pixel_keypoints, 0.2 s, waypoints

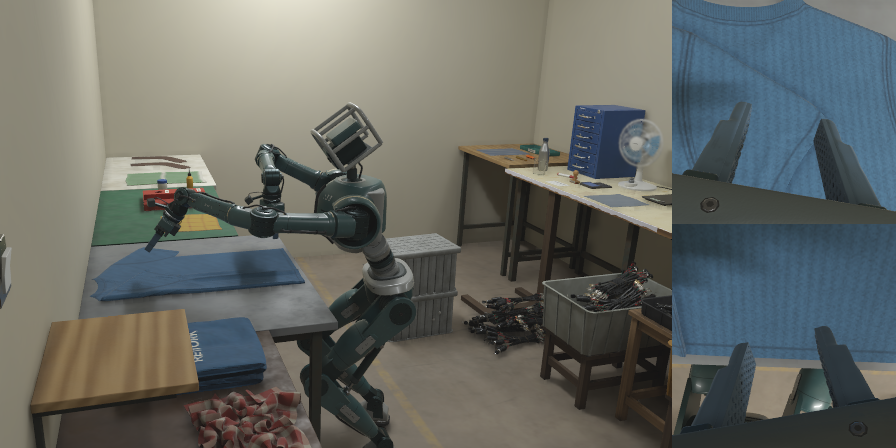R -233 35 2337, -2 96 28, -53 -25 81, 46. L -626 72 2168, -61 77 18, -7 -28 96, 48. Base. Camera 1639, 2 -96 -29

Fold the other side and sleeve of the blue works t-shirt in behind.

R435465500440516500432509500 L335489500317526500313535500 B499485441
